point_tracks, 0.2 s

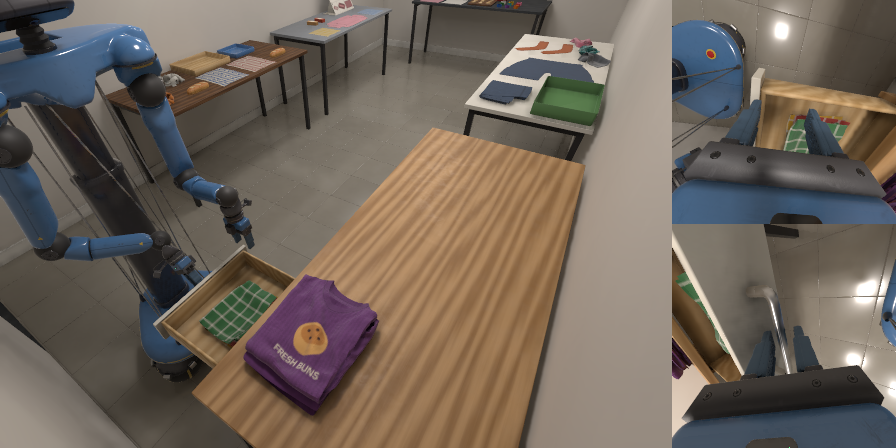R -539 238 1353, 55 79 28, -64 18 75, 28. L -361 70 1349, 10 75 66, 83 30 -46, 62. Base. Camera 1798, -4 -73 -68
0: (177.9, 260.2, 1.319)
1: (200.6, 282.9, 1.335)
2: (196.5, 283.4, 1.371)
10: (234.7, 217.8, 1.271)
11: (250.9, 244.3, 1.330)
12: (236.2, 237.6, 1.368)
base: (0.000, 0.000, 0.000)

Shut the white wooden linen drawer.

0: (177.7, 260.0, 1.319)
1: (199.8, 282.7, 1.340)
2: (197.0, 283.1, 1.365)
